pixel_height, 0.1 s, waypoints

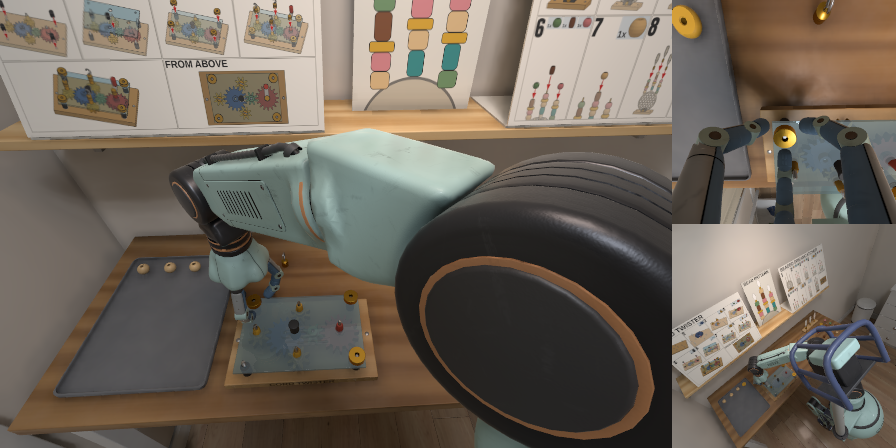R -153 460 303, 1 100 1, 88 0 -47, 40, tips 0 -27 147, 25 14 146, -24 15 147. Base. Head -3 42. Camera 518, 0 67 74, 100 0 0

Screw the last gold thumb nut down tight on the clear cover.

R251296067500498500499t500499500i499500500m499500499 B500500500 E499500
